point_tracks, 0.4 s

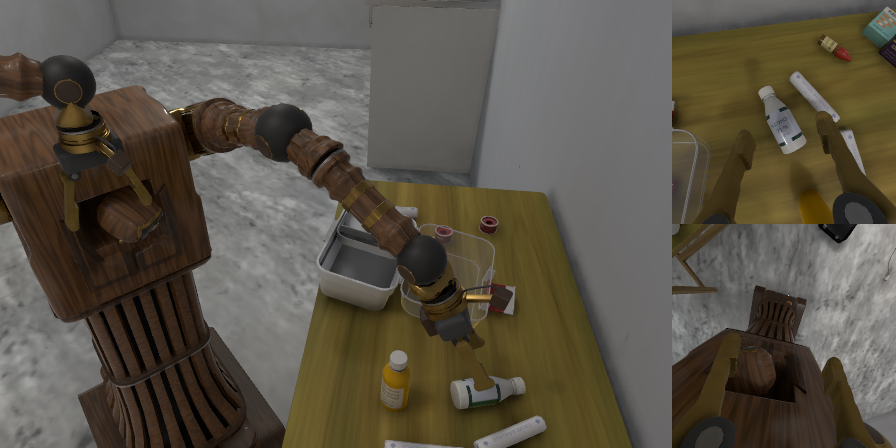R -365 -25 804, 0 79 61, -80 37 -48, 100. L 226 217 796, 49 79 36, -10 46 -88, 76. Camera 758, -1 -79 -61
0: (85.7, 140.8, 0.731)
1: (145.0, 194.6, 0.833)
2: (69.3, 221.0, 0.775)
10: (445.9, 303.9, 0.752)
11: (481.6, 381.5, 0.754)
12: (472.4, 338.9, 0.838)

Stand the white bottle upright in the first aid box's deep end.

0: (85.2, 140.7, 0.730)
1: (144.6, 194.5, 0.832)
2: (68.9, 221.0, 0.775)
10: (448.1, 318.0, 0.767)
11: (483.0, 394.0, 0.769)
12: (473.9, 350.9, 0.853)
